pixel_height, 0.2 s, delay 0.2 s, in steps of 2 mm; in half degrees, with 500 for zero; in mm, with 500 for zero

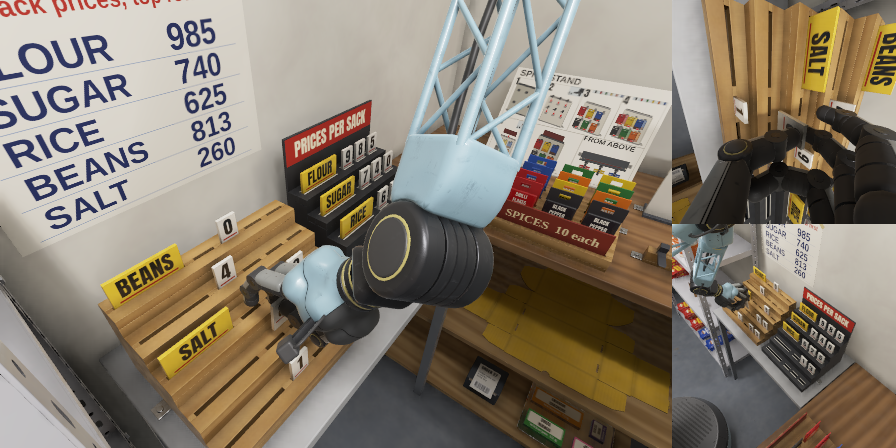R -63 419 335, -51 77 39, -60 -64 47, 0, tips 0 8 164, 30 51 178, 0 29 180, -30 -25 119. Camera 1364, 0 61 80, 100 -1 0

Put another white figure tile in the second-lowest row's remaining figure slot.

R334271481502500498501t500500500i500500500m500497499r500500500
